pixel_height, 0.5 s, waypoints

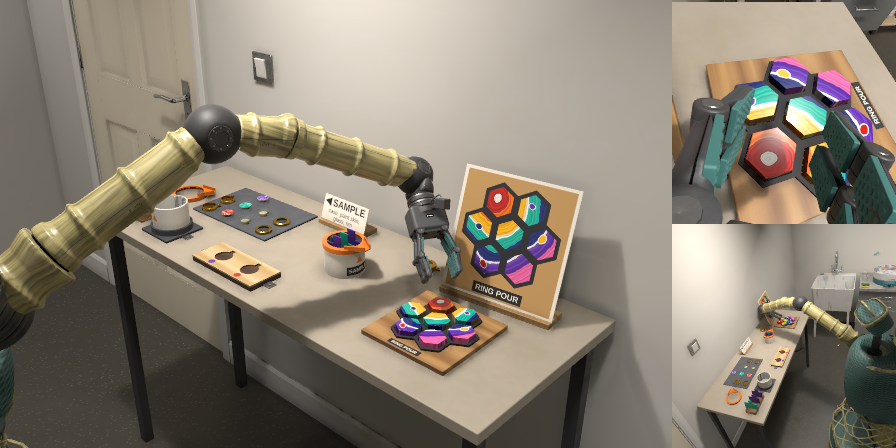R 207 807 1444, 19 66 -73, -97 0 -26, 56. Base. Camera 910, -1 43 90, 100 2 0

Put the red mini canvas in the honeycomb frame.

R432233167500501500534 B500500500
